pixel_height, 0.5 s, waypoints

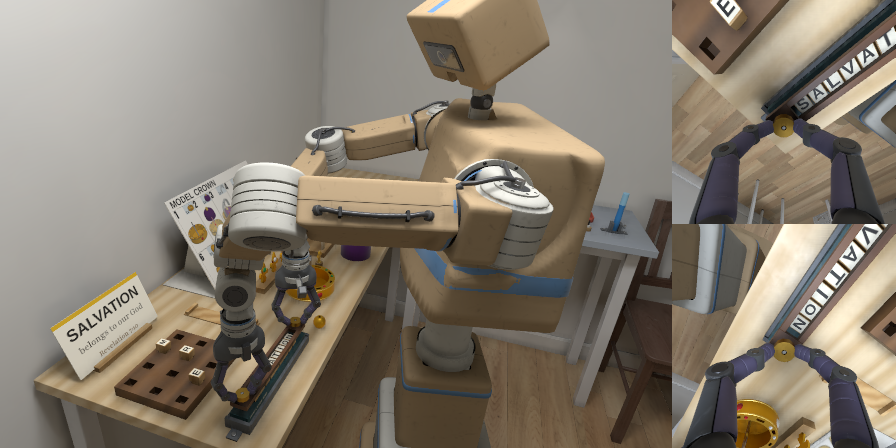R -67 647 861, 0 100 0, -98 0 -22, 20, tips 0 -18 145, 0 18 146. L -149 647 635, 0 100 0, 84 0 53, 19, tips 0 18 145, 0 -18 146. Base. Camera 725, 2 42 91, 100 -4 0

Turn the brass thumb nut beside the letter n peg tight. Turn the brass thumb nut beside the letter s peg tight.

R295317080500471500507t500497500i500503500 L241390080500471500509t500505500i500495500
